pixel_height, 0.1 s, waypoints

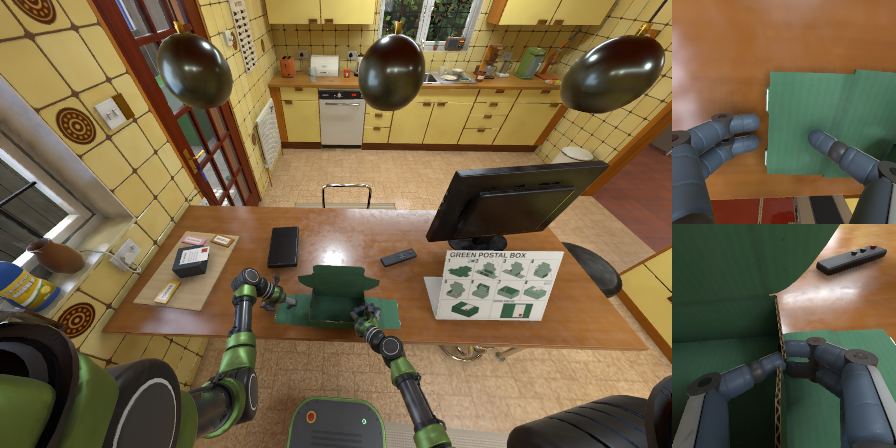R 116 894 370, 5 52 86, 100 -1 -5, 0, tips 0 -6 128, 12 7 131, -12 8 129. L -226 926 375, 7 100 0, 100 -7 -6, 46, tips 0 32 129, 12 -31 130, -12 -31 130. Base. Camera 927, 0 74 68, 100 0 0

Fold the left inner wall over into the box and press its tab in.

R364305032501500500501t500515489i500485488m500487492 L283308000500503498501t500500500i500500500m500500500 B500501500
